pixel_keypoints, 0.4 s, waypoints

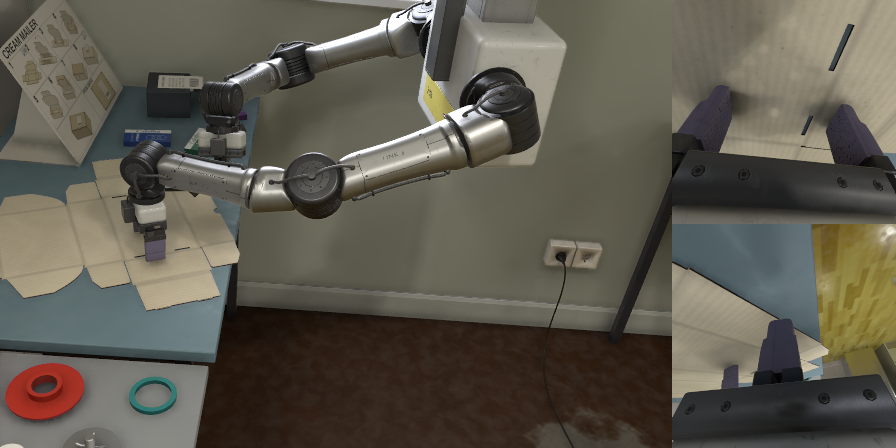R -249 -100 1709, -3 97 23, 100 4 -7, 0. L -375 31 1563, -9 82 56, 41 54 -73, 94. Base. Camera 965, 10 -82 -57

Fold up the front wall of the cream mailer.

R385357495384441489393439492 L312454504321553504308504504 B500500500
